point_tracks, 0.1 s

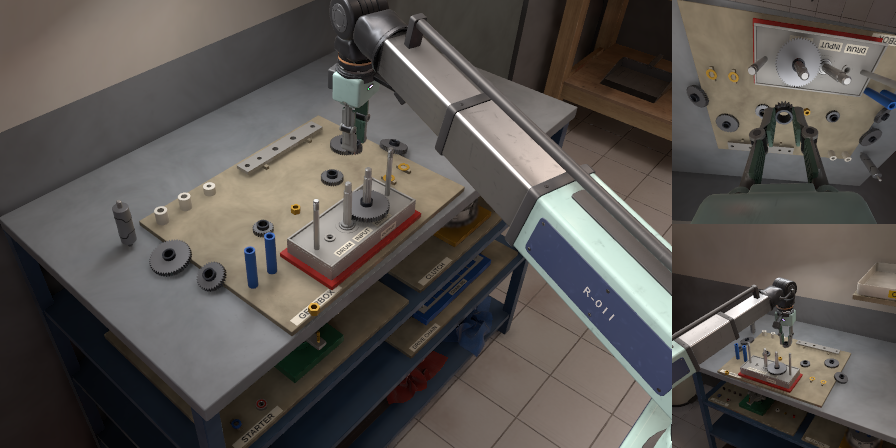R 32 -151 1151, -1 75 67, -53 56 -64, 22. Base. Camera 826, 1 -75 -66
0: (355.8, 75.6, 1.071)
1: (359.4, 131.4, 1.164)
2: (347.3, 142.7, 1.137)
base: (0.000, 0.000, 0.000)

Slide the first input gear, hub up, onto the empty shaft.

0: (351.9, 85.3, 1.014)
1: (355.3, 145.6, 1.102)
2: (343.5, 153.8, 1.083)
